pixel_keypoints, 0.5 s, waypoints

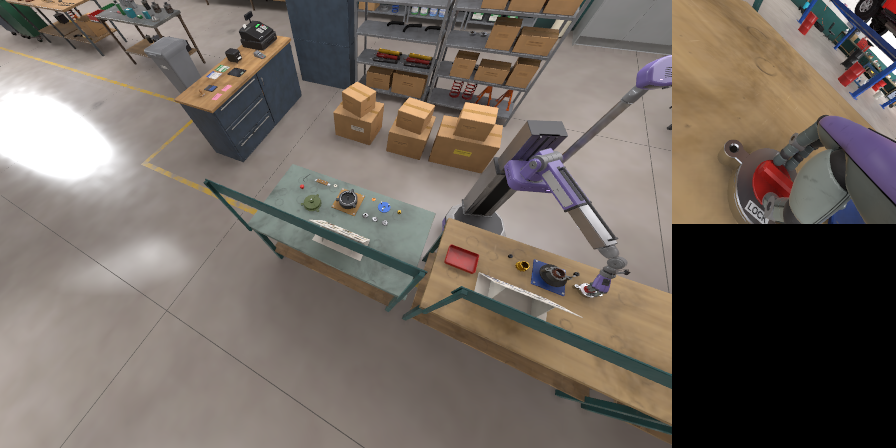R 1618 417 1420, 8 47 88, -34 84 -42, 33, tips 15 23 122, 24 69 123, 6 74 123, -8 30 74, -18 31 65. Base. Camera 1626, -9 -47 -88

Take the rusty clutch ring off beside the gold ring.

R784585446763583454765601446t500487500i500516500m501511500r500501503l500502506 B500500500
